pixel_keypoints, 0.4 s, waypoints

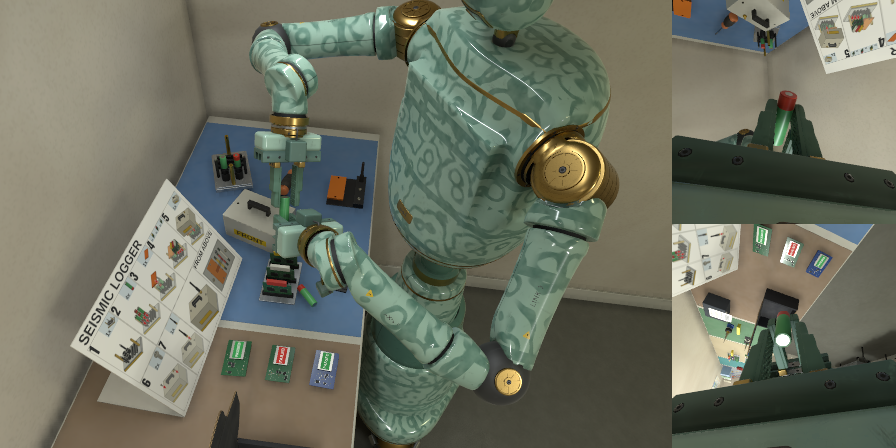R -93 -45 890, -8 95 29, 87 -7 48, 27. L -94 -6 897, -48 -30 82, -87 9 -48, 17. Base. Camera 1040, 5 -66 -75

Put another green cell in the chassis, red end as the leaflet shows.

R452363500441462504456461496 L478525500441495502457492498 B500500500
